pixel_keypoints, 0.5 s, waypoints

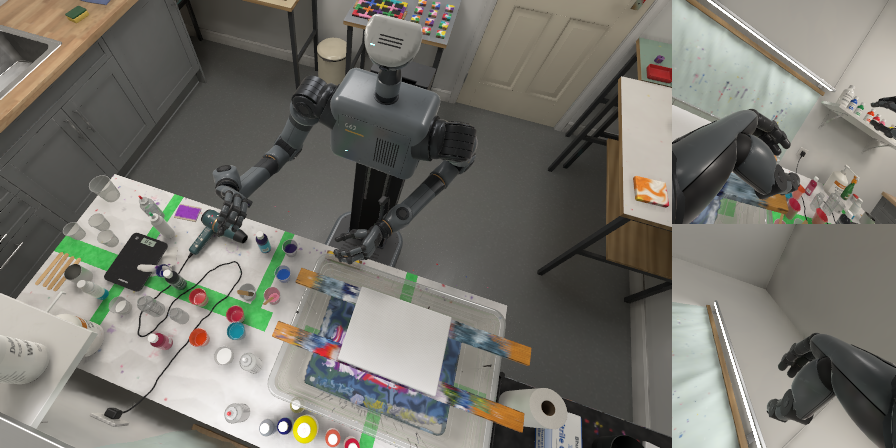R -280 11 906, -18 86 -48, 66 -26 -71, 45, tips 17 16 124, 26 78 125, 6 78 125, -15 79 121. L 11 69 1095, -97 13 19, 3 -73 68, 38, tips 17 -20 124, 26 -74 125, 6 -74 125, -13 -40 67. Base. Camera 1365, 1 -46 -89

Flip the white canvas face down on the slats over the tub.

R386477473399544513386538487t500500500i500500500m500500500r500500500 L521508545487502548484521560t500500500i500500500m500500500r500500500 B500500500
